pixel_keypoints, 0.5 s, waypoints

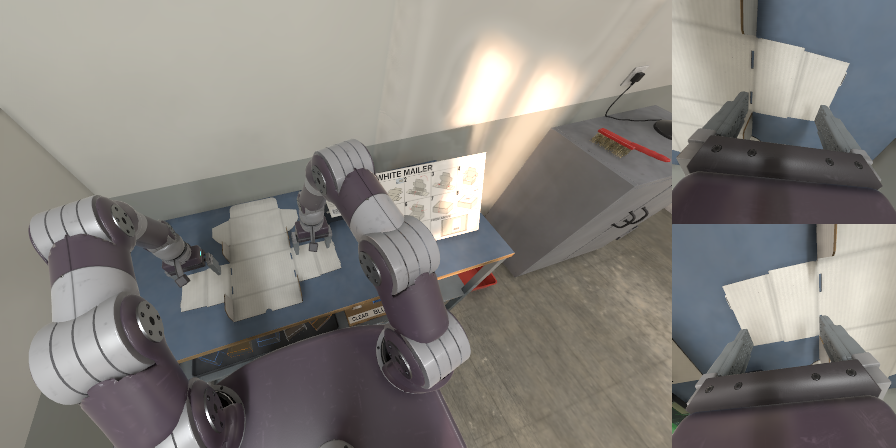R -81 75 867, -6 61 79, -95 19 -23, 94. L -422 158 804, 5 58 82, -95 27 -13, 94. Base. Head -18 53. Camera 827, 0 -60 -80

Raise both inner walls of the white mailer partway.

R494505552508530545478540548 L324566526328599523365583523 B500500500
